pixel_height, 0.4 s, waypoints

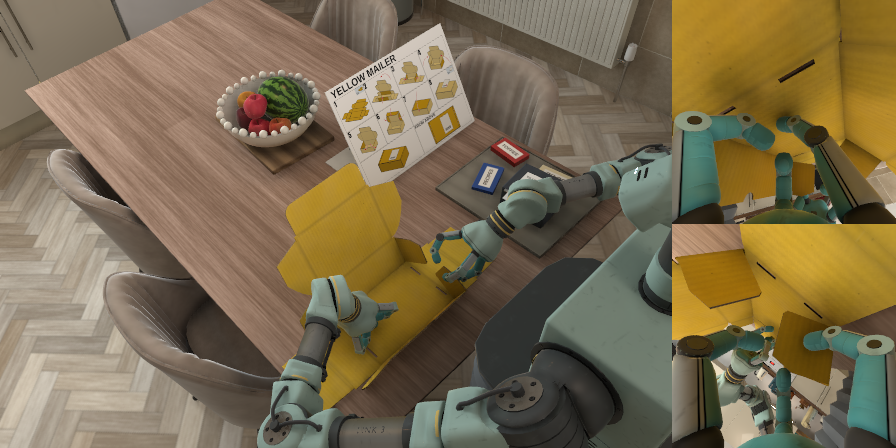R 142 1057 757, -73 62 -28, 53 27 -80, 48, tips 0 -32 133, 28 16 133, -28 16 133. L -20 1110 670, 31 90 30, -68 -1 73, 11, tips 0 -2 145, 17 -10 109, -16 -10 108. Base. Camera 1127, -7 75 66, 100 9 0

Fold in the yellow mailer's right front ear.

R465297055510487504500t500500500i500500500m500500500 L373327000499500500516t500528511i500500499m500500500 B500500500
